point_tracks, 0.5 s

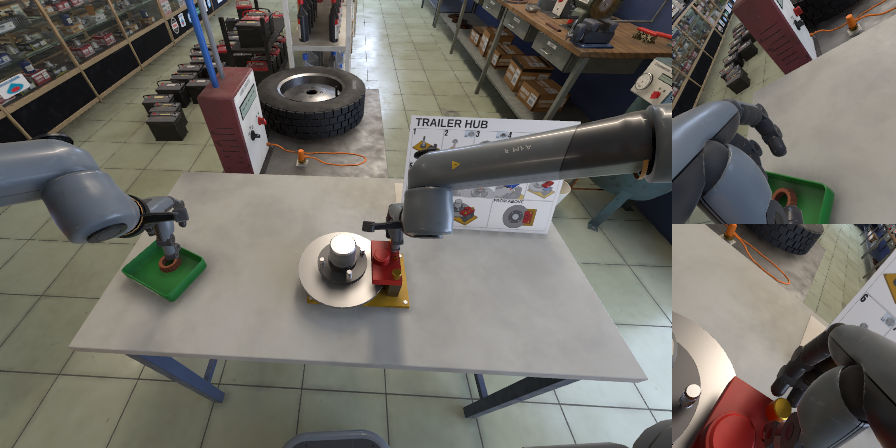R 133 38 644, -1 67 74, 9 -74 67, 23, tips 17 27 123, 25 67 125, 6 67 124, -13 40 66. L -320 29 564, 0 65 76, 29 73 -62, 29, tips 18 -16 108, 27 -78 109, 6 -44 75, -13 -40 66. Head -2 49. Camera 1480, 0 -66 -75
0: (402.0, 201.4, 0.555)
1: (393.0, 246.7, 0.630)
2: (392.1, 232.2, 0.659)
3: (0.017, 0.027, 0.123)
4: (0.025, 0.067, 0.125)
5: (0.006, 0.067, 0.124)
6: (-0.013, 0.040, 0.066)
10: (147.0, 193.9, 0.473)
11: (176.4, 246.6, 0.549)
12: (177.9, 228.3, 0.579)
13: (0.018, -0.016, 0.108)
14: (0.027, -0.078, 0.109)
15: (0.006, -0.044, 0.075)
16: (-0.013, -0.040, 0.066)
head: (-0.037, 0.851)

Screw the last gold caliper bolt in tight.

0: (403.3, 202.7, 0.557)
1: (397.1, 245.4, 0.636)
2: (388.9, 234.4, 0.657)
3: (0.017, 0.031, 0.123)
4: (0.024, 0.059, 0.125)
6: (-0.013, 0.040, 0.067)
10: (147.3, 193.9, 0.473)
11: (176.6, 246.5, 0.549)
12: (178.1, 228.2, 0.579)
13: (0.018, -0.015, 0.108)
